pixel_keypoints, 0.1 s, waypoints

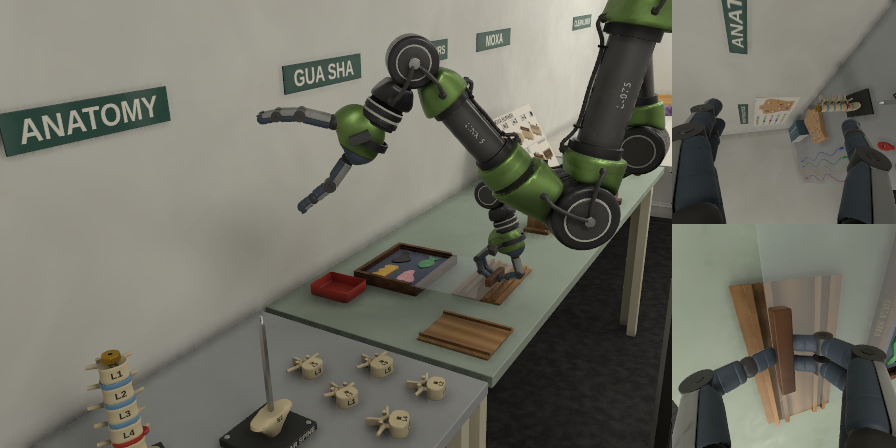R 406 143 1584, -16 87 47, -80 -39 46, 10, tips 0 -14 127, 12 14 130, -12 13 129. L -73 -95 935, -93 34 15, 37 88 31, 126, tips 0 75 145, 12 -74 147, -12 -74 147. Base. Camera 722, -6 -94 -33

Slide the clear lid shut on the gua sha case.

R669523501659585502652580499t500515491i500486492m500486492 L524363500 B500500500
